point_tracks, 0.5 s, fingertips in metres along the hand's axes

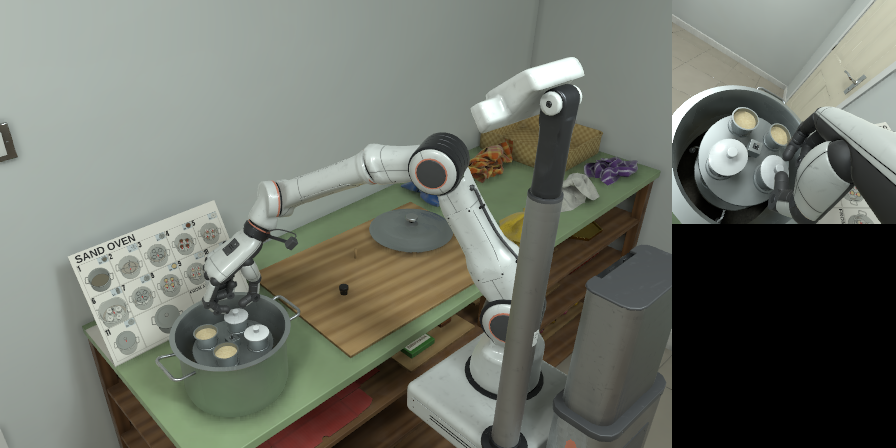R -244 206 1500, 1 86 51, -88 25 -41, 9, tips 24 45 155, 25 88 157, 9 62 104, -14 57 93, -30 56 83. Base. Camera 1110, -2 -86 -51
0: (228.8, 267.7, 1.439)
1: (239.1, 307.1, 1.506)
2: (227.8, 310.7, 1.494)
3 thumb: (0.024, 0.045, 0.155)
4 index: (0.025, 0.088, 0.157)
5 middle: (0.009, 0.062, 0.104)
6 ring: (-0.014, 0.057, 0.093)
7 little: (-0.030, 0.056, 0.083)
base: (0.000, 0.000, 0.000)

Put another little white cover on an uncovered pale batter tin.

0: (269.3, 246.8, 1.473)
1: (279.0, 285.8, 1.541)
2: (266.5, 289.6, 1.528)
3 thumb: (0.024, 0.042, 0.155)
4 index: (0.025, 0.091, 0.157)
6 ring: (-0.014, 0.057, 0.094)
